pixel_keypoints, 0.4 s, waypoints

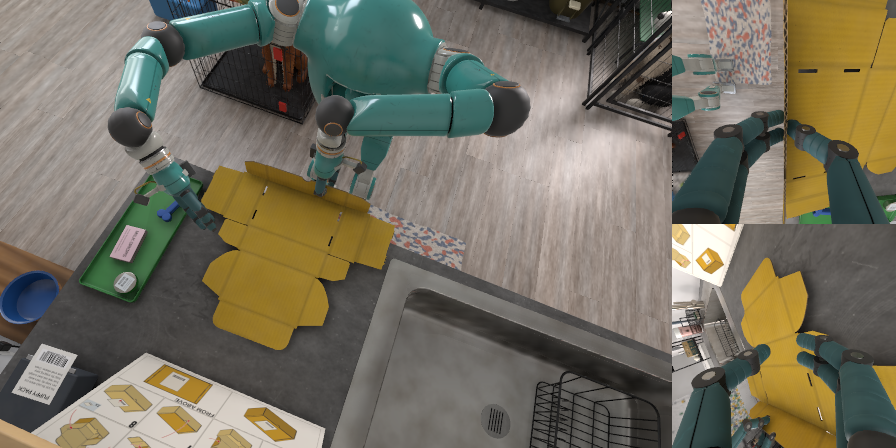R -284 -3 754, 43 76 49, -55 -21 81, 28, tips 0 -24 145, 12 21 146, -12 22 146. L -28 -89 831, -11 46 88, -37 80 -47, 0, tips 0 9 145, 12 -6 146, -12 -5 147. Base. Camera 829, 8 -39 -92

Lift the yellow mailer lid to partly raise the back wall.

R326462533363529527358520532t500499500i500501500m500501500 L488388418485438437489424438t500485492i500511495m500514493 B500500500
